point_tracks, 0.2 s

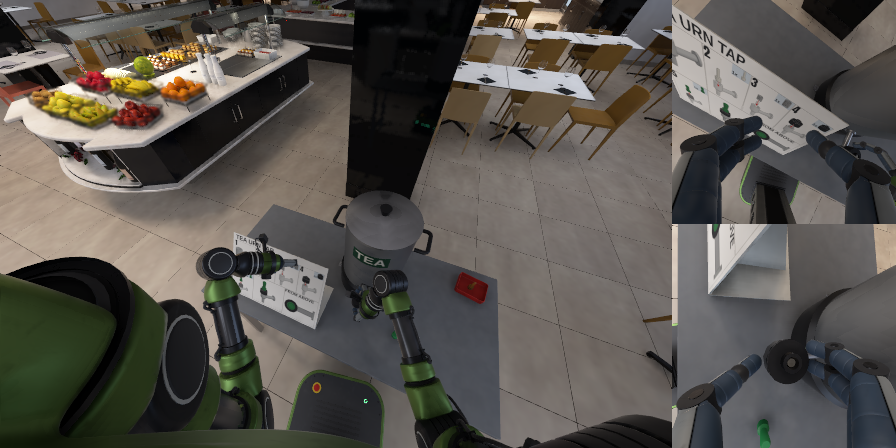R 81 284 824, -22 24 95, 33 -89 31, 48, tips 0 -33 145, 12 32 146, -12 32 146. L -174 137 725, 15 24 96, 98 -15 -12, 47, tips 0 33 145, 12 -32 147, -12 -32 147. Base. Camera 991, 0 -63 -78
0: (368.7, 303.4, 0.710)
1: (354.1, 309.6, 0.813)
2: (359.8, 291.1, 0.834)
3: (0.000, -0.033, 0.145)
4: (0.012, 0.032, 0.146)
5: (-0.012, 0.032, 0.146)
10: (264.4, 262.5, 0.610)
11: (291.2, 263.9, 0.721)
12: (271.4, 266.6, 0.729)
13: (0.000, 0.033, 0.145)
14: (0.012, -0.032, 0.147)
15: (-0.012, -0.032, 0.147)
base: (0.000, 0.000, 0.000)

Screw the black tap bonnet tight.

0: (368.4, 303.4, 0.711)
1: (354.4, 308.3, 0.815)
2: (359.5, 292.4, 0.833)
3: (0.000, -0.028, 0.145)
4: (0.012, 0.027, 0.146)
5: (-0.012, 0.028, 0.146)
10: (264.5, 262.4, 0.610)
11: (291.3, 263.8, 0.721)
12: (271.4, 266.6, 0.729)
13: (0.000, 0.032, 0.146)
14: (0.012, -0.031, 0.147)
